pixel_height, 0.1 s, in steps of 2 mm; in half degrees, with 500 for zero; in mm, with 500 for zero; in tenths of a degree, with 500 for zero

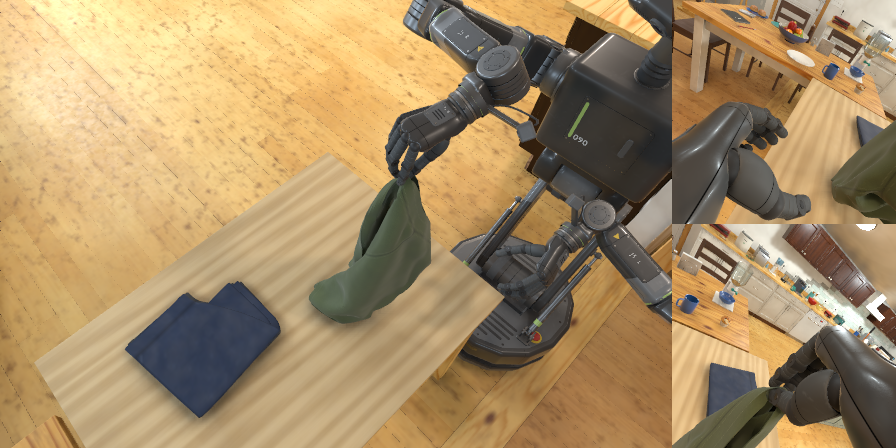R 110 656 511, -38 91 -19, -81 -42 -41, 0, tips 16 37 124, 22 51 126, 4 47 126, -12 47 122, -27 49 110. L 365 962 485, -86 50 10, 12 0 99, 69, tips 15 -5 125, 21 -89 125, 4 -89 125, -12 -90 122, -27 -88 109. Base. Camera 1965, 0 85 53, 100 1 0

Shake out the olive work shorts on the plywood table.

R401174655499500499500t505541476i495473486m501487492r500500500l500500500 L502269501500500500501t500500500i500500500m500499500r500500500l499496498 B500500500
